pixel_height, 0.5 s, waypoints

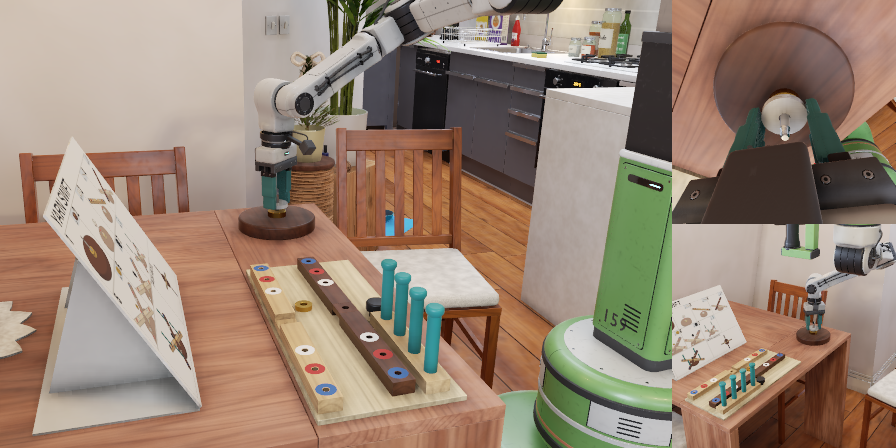R -121 421 1391, 0 100 0, 45 0 89, 47. Base. Camera 485, 1 32 95, 100 -2 0

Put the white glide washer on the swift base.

R276204053500500500515 B500500500
